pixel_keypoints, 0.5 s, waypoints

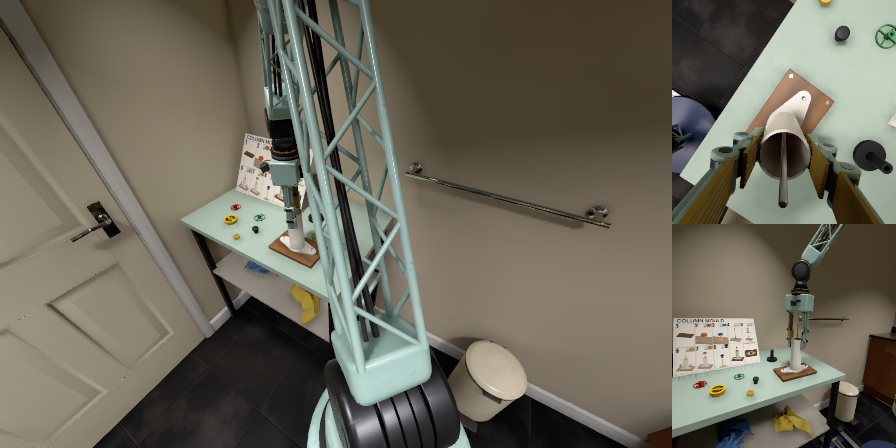R -153 -25 938, 0 78 63, 6 -63 77, 57. Camera 740, 0 -77 -63

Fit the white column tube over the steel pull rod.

R454447502454502492460477511
